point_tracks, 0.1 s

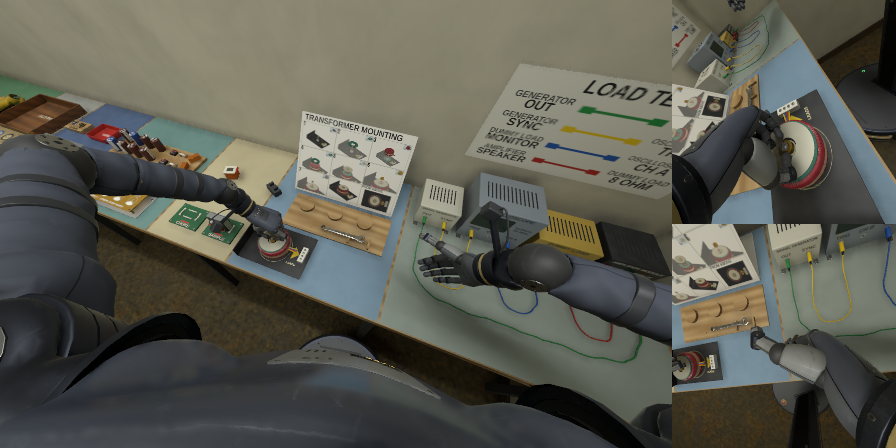R 196 107 529, -81 32 49, 49 -7 87, 30, tips 86 61 87, 21 106 124, 4 107 125, -13 107 121, -29 103 103. L -213 51 761, -1 57 82, -98 -18 10, 13, tips 17 -27 106, 17 -67 108, 7 -43 74, -10 -40 66, -22 -40 58. Base. Head 10 58. Camera 731, 0 -54 -84
0: (474.9, 255.8, 0.470)
1: (416.2, 271.1, 0.507)
2: (419.9, 266.0, 0.550)
3: (0.086, 0.061, 0.087)
4: (0.021, 0.106, 0.124)
5: (0.004, 0.107, 0.125)
6: (-0.013, 0.107, 0.121)
7: (-0.029, 0.103, 0.103)
10: (263.5, 217.1, 0.662)
11: (267.7, 237.0, 0.763)
12: (276.9, 238.8, 0.759)
13: (0.017, -0.027, 0.106)
14: (0.017, -0.067, 0.108)
15: (0.007, -0.043, 0.074)
16: (-0.010, -0.040, 0.066)
17: (-0.022, -0.040, 0.058)
base: (0.000, 0.000, 0.000)
head: (0.169, 1.004)

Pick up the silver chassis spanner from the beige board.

0: (474.7, 255.5, 0.471)
1: (416.1, 270.8, 0.508)
2: (419.8, 265.7, 0.551)
7: (-0.028, 0.104, 0.102)
10: (263.6, 217.0, 0.663)
11: (267.9, 236.9, 0.763)
12: (276.8, 238.6, 0.760)
14: (0.016, -0.067, 0.108)
16: (-0.010, -0.040, 0.065)
17: (-0.021, -0.040, 0.058)
head: (0.168, 1.002)
